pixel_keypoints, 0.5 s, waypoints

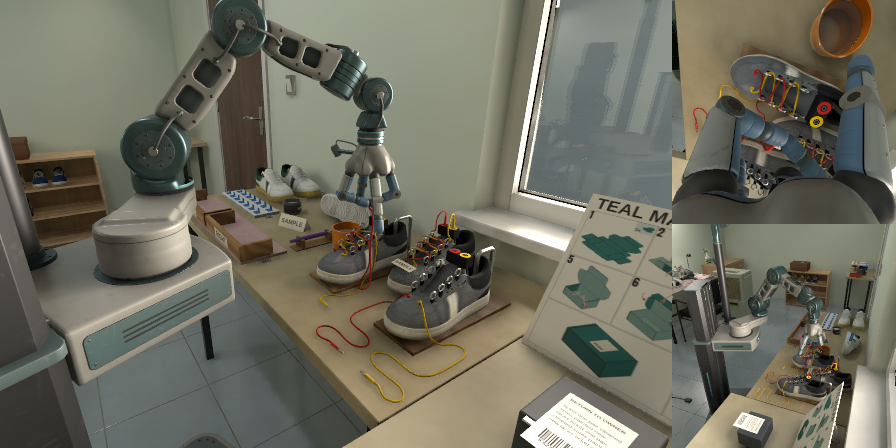R 76 -28 898, 0 94 35, 99 -4 13, 0, tips 0 -7 127, 107 0 152, 0 8 128, -102 0 154. Base. Camera 456, 0 -94 -35

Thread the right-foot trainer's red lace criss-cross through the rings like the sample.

R539417575534488568540487574t500507493i499500500m500487487r500500500
